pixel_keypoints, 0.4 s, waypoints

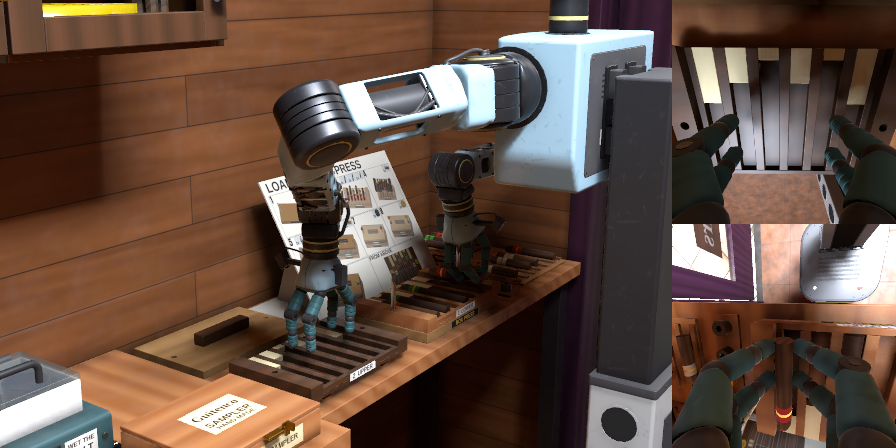R 267 96 1821, 22 90 38, -57 44 -70, 15, tips 19 -16 131, 19 16 130, -19 15 131, -19 -16 131. L -24 179 1526, 1 97 25, 60 -20 77, 86, tips 19 51 131, 19 -51 131, -19 -51 131, -19 52 131. Base. Camera 617, -1 -97 -25

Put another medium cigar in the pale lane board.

R623498500635576497631583503t500504499i500494498m500493498r500507498 Lt500500500i500499500m500500500r500500500 B500500500
